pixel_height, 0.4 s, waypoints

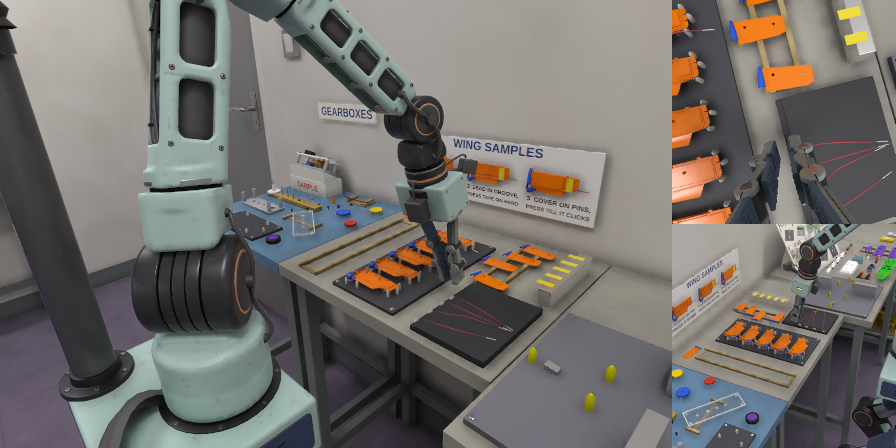R 174 372 656, 24 97 7, 66 -11 -75, 13. Base. Camera 423, -3 38 92, 100 7 0

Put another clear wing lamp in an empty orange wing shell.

R452272049498500500500 B500500500
